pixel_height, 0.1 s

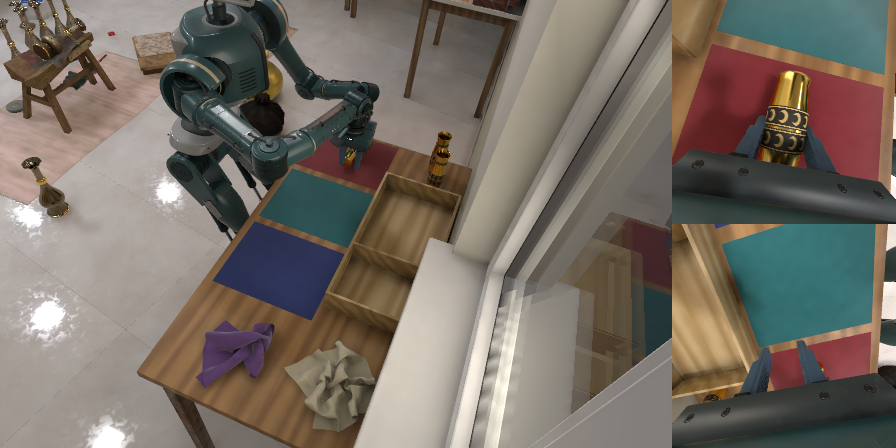R 101 947 1059, -1 100 -1, -92 0 39, 36. L 123 1072 1251, -19 86 -47, -93 0 38, 48. Base. Camera 1102, 5 76 65, 100 -6 0

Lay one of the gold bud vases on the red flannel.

R349161156500500500500 L351151031500500500494 B500500500
